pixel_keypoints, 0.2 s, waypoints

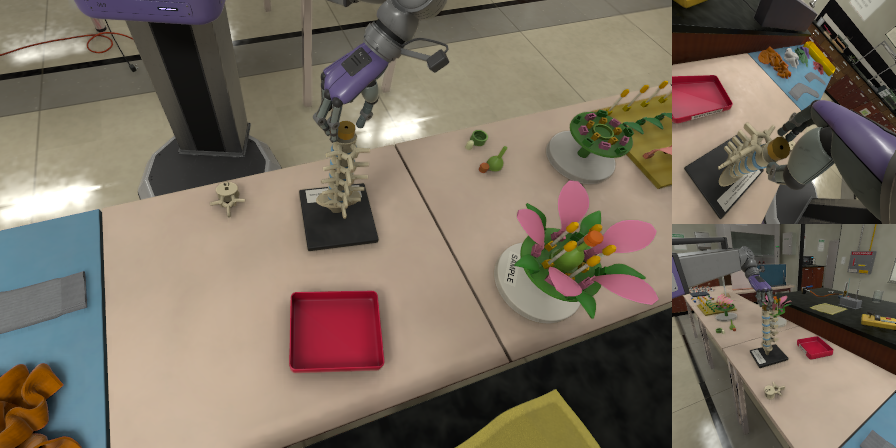R 18 -170 667, -5 51 86, -87 39 -29, 43, tips 15 18 122, 23 77 123, 6 77 123, -8 31 78, -18 32 70. Base. Camera 1551, 6 -51 -86

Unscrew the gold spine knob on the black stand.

R515266500523346498495362502t500505500i500490500m500495500r500499499l500500501 B500500500
